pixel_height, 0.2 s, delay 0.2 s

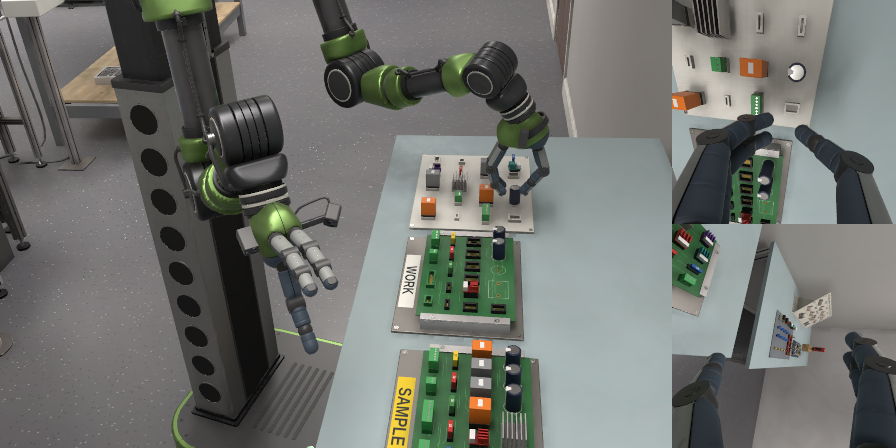R -67 530 635, 36 41 -84, 16 -91 -38, 126, tips 0 -75 146, 12 74 147, -12 74 147. L 277 707 1181, -8 100 2, 98 9 -19, 23, tips 0 21 146, 12 -20 147, -12 -20 146. Base. Camera 787, -4 54 84, 100 8 0

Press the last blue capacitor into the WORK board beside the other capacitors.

R312312257i500500500m500500500 L516178059500500500499t500500500i500499500m500500500
